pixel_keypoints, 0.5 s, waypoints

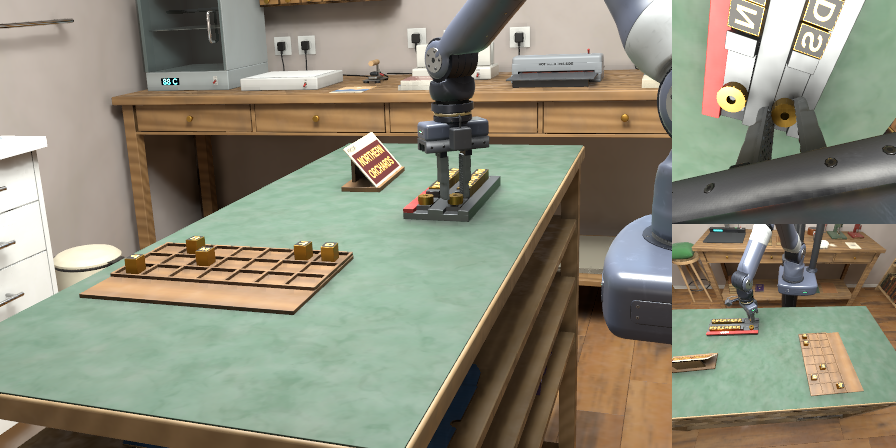R 202 -56 1439, 6 96 26, 97 -12 20, 24. Base. Camera 1243, -6 -96 -26

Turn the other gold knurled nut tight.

R616345500613448508622450492 B500500500
